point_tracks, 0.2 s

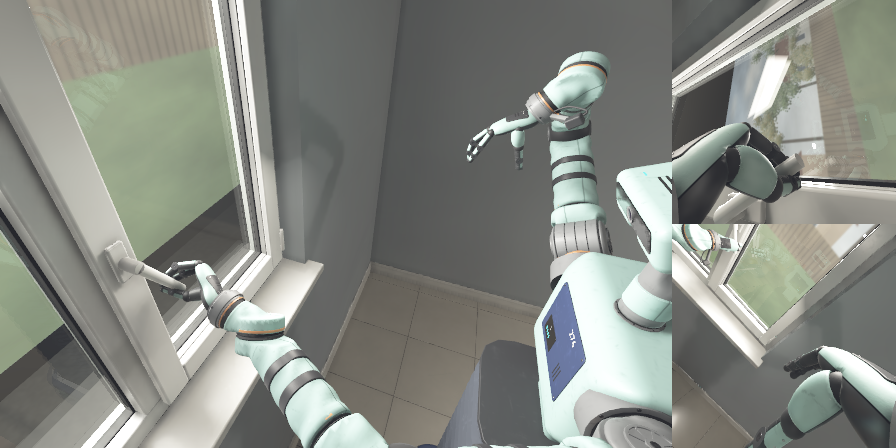R 344 -135 735, -2 80 59, -93 -23 27, 81, tips 13 -10 103, 18 89 104, 3 90 105. L -300 106 603, -98 12 13, 8 96 -26, 0, tips 12 -31 104, 17 -38 103, 4 -37 100. Camera 1815, 3 -81 -59
0: (512.2, 104.7, 0.664)
1: (518.7, 164.9, 0.721)
2: (469.5, 156.6, 0.749)
3: (0.013, -0.010, 0.103)
4: (0.018, 0.089, 0.104)
5: (0.003, 0.090, 0.105)
10: (230.1, 276.0, 0.588)
11: (166.1, 288.3, 0.601)
12: (166.6, 277.0, 0.606)
13: (0.012, -0.031, 0.104)
14: (0.017, -0.038, 0.103)
15: (0.004, -0.037, 0.100)

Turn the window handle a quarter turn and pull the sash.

0: (512.9, 104.5, 0.667)
1: (519.3, 164.5, 0.724)
2: (470.2, 156.2, 0.752)
10: (235.5, 257.9, 0.588)
11: (174.9, 271.8, 0.609)
12: (174.1, 260.7, 0.612)
13: (0.017, -0.065, 0.087)
14: (0.015, -0.022, 0.094)
15: (0.004, -0.036, 0.099)
